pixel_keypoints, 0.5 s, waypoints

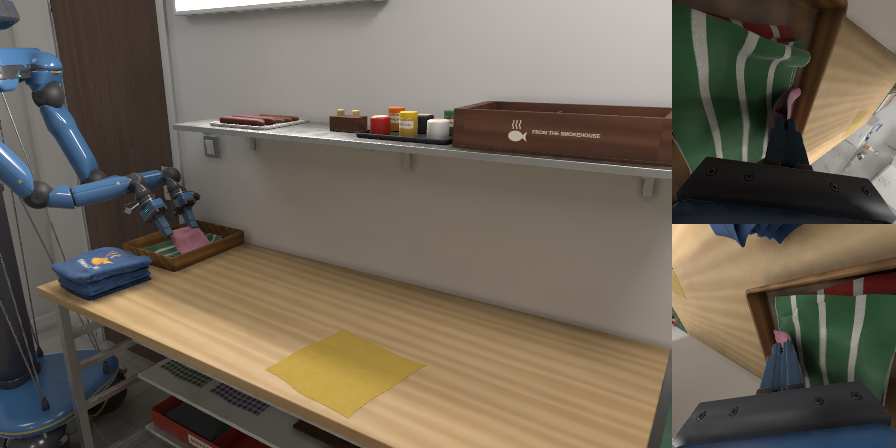R -614 33 1991, 56 83 -8, -63 48 60, 2. L -547 7 2083, 44 87 -23, 63 -48 -61, 3. Base. Camera 724, -2 -95 -30

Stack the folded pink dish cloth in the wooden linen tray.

R309480512327519515325521512 L339468511351508515350510512 B500500500
